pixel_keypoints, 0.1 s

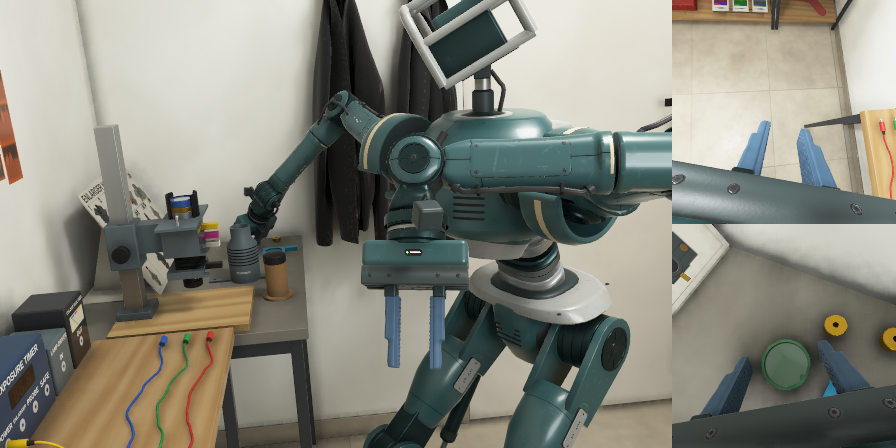R -259 59 1841, -39 65 65, 71 -24 66, 75. L 82 139 678, -4 97 -23, -98 1 22, 32. Base. Camera 562, -7 -96 -27

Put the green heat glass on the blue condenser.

R422491501 L578529500552695500602698500 B500500500
